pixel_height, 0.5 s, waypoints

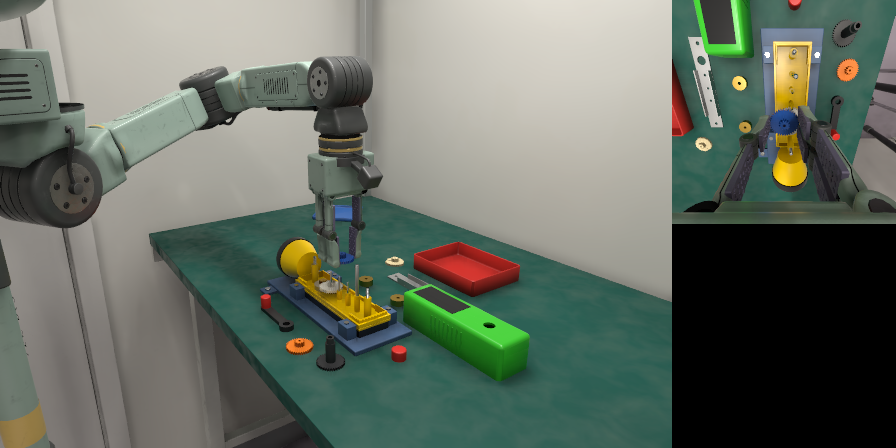R 5 274 712, 0 100 1, -84 1 -54, 34. Base. Camera 376, 0 31 95, 100 2 0

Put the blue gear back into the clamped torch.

R339262084499500500491 B500500500
